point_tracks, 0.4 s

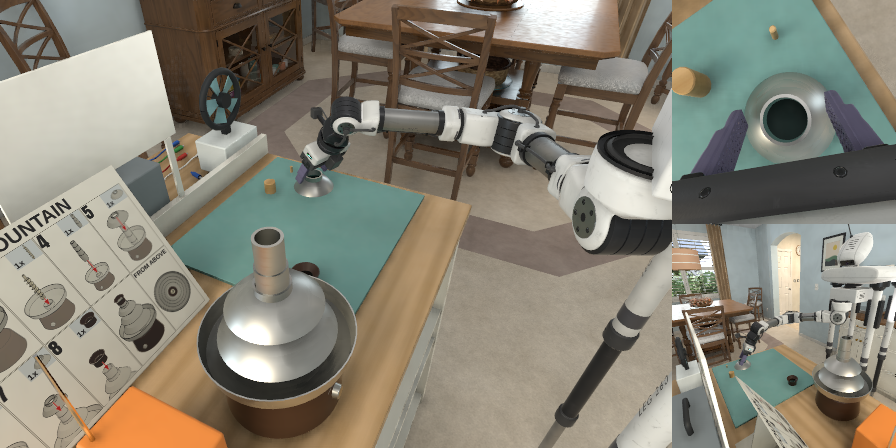R -60 -133 1145, -37 44 82, 71 -43 55, 74. Base. Camera 654, 0 -79 -62
0: (328.3, 143.5, 1.047)
1: (297.6, 177.9, 1.119)
2: (324.9, 164.4, 1.171)
base: (0.000, 0.000, 0.000)

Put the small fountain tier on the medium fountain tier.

0: (328.3, 143.2, 1.046)
1: (303.6, 174.7, 1.129)
2: (319.3, 166.9, 1.159)
